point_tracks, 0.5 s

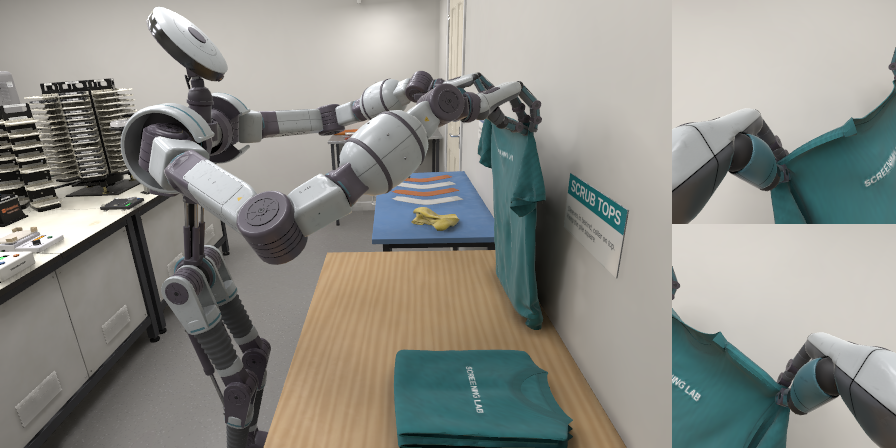R 454 -236 1056, 75 53 40, 61 -79 -10, 0, tips 21 49 154, 31 65 156, 4 59 153. L 495 -382 1431, 69 72 -11, -55 61 57, 0, tips 18 -49 153, 30 -62 155, 4 -61 153. Base. Camera 763, -7 -94 -35
0: (494.7, 92.1, 1.008)
1: (522.3, 127.8, 1.057)
2: (527.7, 121.1, 1.055)
3: (0.021, 0.049, 0.154)
4: (0.031, 0.065, 0.156)
5: (0.004, 0.059, 0.153)
10: (461.3, 79.7, 1.444)
11: (485.7, 107.3, 1.437)
12: (490.3, 102.6, 1.425)
13: (0.018, -0.049, 0.153)
14: (0.030, -0.062, 0.155)
15: (0.004, -0.061, 0.153)
base: (0.000, 0.000, 0.000)

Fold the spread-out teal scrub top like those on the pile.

0: (470.7, 105.8, 1.026)
1: (495.8, 143.4, 1.077)
2: (501.6, 137.0, 1.076)
3: (0.026, 0.086, 0.135)
4: (0.028, 0.037, 0.142)
5: (0.007, 0.050, 0.148)
10: (445.2, 89.8, 1.459)
11: (466.7, 119.3, 1.457)
12: (471.6, 115.0, 1.445)
13: (0.026, -0.087, 0.136)
14: (0.028, -0.037, 0.143)
15: (0.007, -0.051, 0.148)
